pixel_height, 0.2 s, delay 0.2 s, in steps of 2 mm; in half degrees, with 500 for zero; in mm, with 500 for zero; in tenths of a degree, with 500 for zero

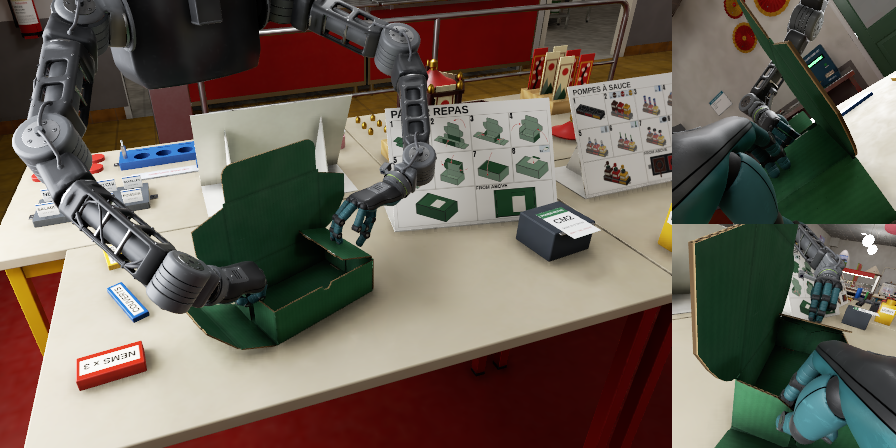R -194 617 767, -10 91 41, 80 -17 58, 0, tips 11 45 123, 19 57 127, 5 56 126, -9 31 75. L 11 581 911, -38 86 -33, 67 51 55, 56, tips 15 -11 124, 24 -83 125, 6 -81 125, -10 -40 66. Base. Camera 1474, -1 51 86, 100 3 0

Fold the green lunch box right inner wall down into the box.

R241299425501500502500t500527485i501484494m500487494r500501501 L345240445501500500489t500494500i500505500m500504500r500500500 B500500500
